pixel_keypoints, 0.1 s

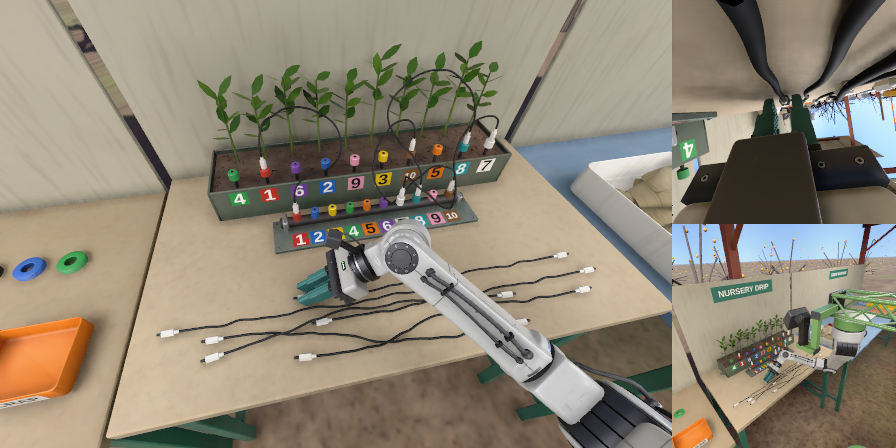R -59 137 561, -81 47 35, 16 76 -63, 19. Base. Head -12 50. Camera 536, 0 -64 -77

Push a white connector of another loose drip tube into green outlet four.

R519564502468595491470609513 B500500500
